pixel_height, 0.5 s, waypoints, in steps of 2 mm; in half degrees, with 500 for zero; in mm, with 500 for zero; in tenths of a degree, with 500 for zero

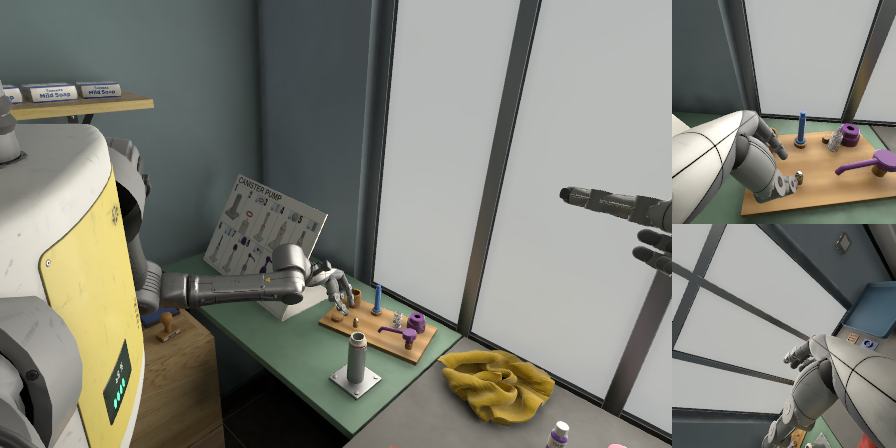R 281 146 378, -29 9 95, 89 41 23, 104, tips 9 -10 133, 25 112 135, 7 113 135, -11 113 131. L 60 675 953, 51 84 -18, -34 0 -94, 15, tips 15 -28 134, 16 -73 135, 7 -47 80, -11 -43 72. Base. Camera 1598, 2 41 91, 100 -4 0

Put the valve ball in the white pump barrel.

R620210726i500500500r500500500 L353315448500500500499t500500500i500500500m500500500r500500500 B500500500
